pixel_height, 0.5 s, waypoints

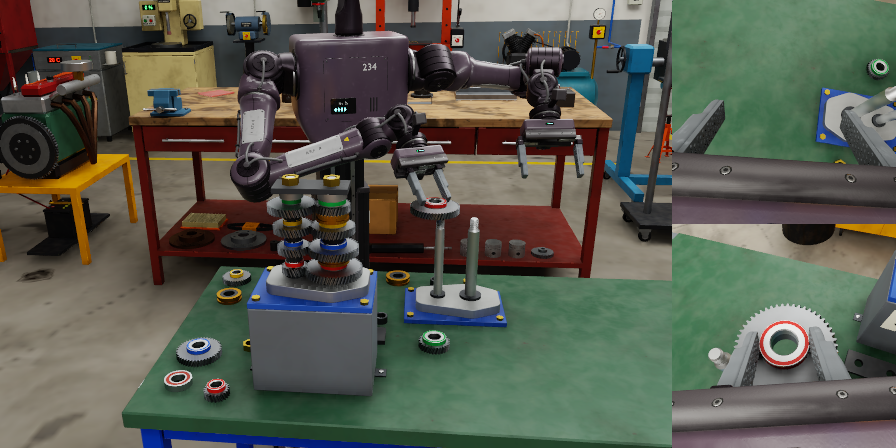R 196 444 1298, 25 59 -76, -95 0 -32, 46. L 468 420 1385, -2 74 -67, -100 0 2, 110. Base. Camera 719, -1 36 93, 100 2 0

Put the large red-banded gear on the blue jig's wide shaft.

R475196267499502499491 L551170299500500500500 B500500500
